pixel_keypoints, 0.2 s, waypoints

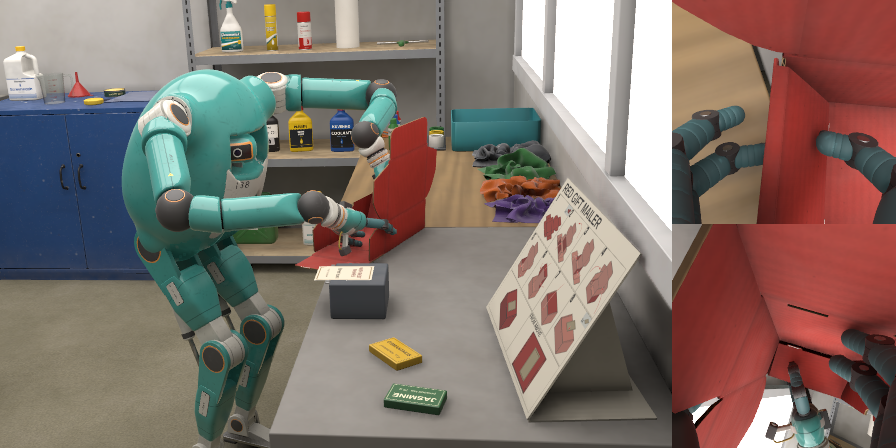R 96 26 1956, 62 27 74, -78 21 58, 78, tips 0 -46 146, 12 53 146, -12 45 147. L 194 -32 2127, 50 86 3, -48 31 -82, 43, tips 0 32 131, 12 -39 146, -12 -17 130. Base. Camera 1463, -4 -95 -30

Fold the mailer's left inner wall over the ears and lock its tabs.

R508496500553511502525522498t500512498i500489501m500489500 L550423500569486503576477497t500496498i500502500m500502499
